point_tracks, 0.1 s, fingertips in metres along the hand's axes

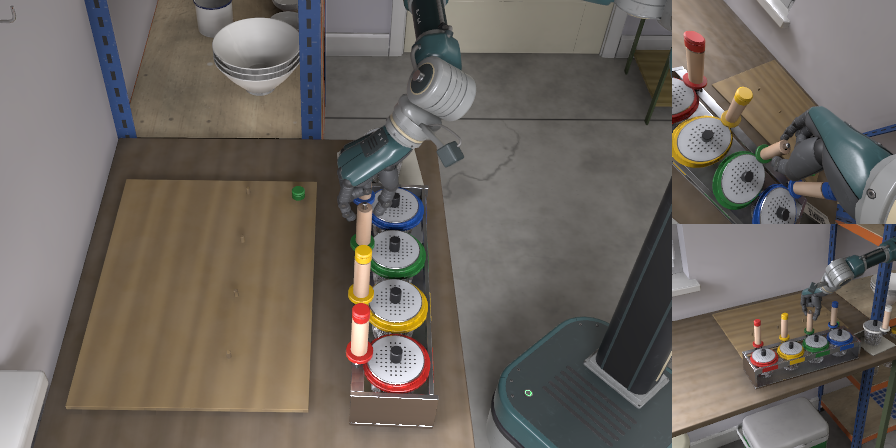R 44 -19 1212, 0 69 73, -97 17 -16, 15, tips 15 27 124, 15 69 125, 7 44 64, -10 42 57, -22 41 51. Base. Camera 1047, 1 -68 -73
0: (366.8, 149.3, 1.125)
1: (375.8, 207.9, 1.215)
2: (353.2, 211.9, 1.209)
3 thumb: (0.015, 0.027, 0.124)
4 index: (0.015, 0.069, 0.125)
5 middle: (0.007, 0.044, 0.064)
6 ring: (-0.010, 0.042, 0.057)
7 little: (-0.022, 0.041, 0.051)
base: (0.000, 0.000, 0.000)

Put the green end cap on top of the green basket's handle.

0: (366.5, 131.9, 1.103)
1: (377.5, 192.6, 1.194)
2: (350.8, 197.2, 1.187)
3 thumb: (0.015, 0.022, 0.124)
4 index: (0.015, 0.072, 0.125)
5 middle: (0.007, 0.042, 0.071)
6 ring: (-0.010, 0.039, 0.061)
7 little: (-0.021, 0.039, 0.057)
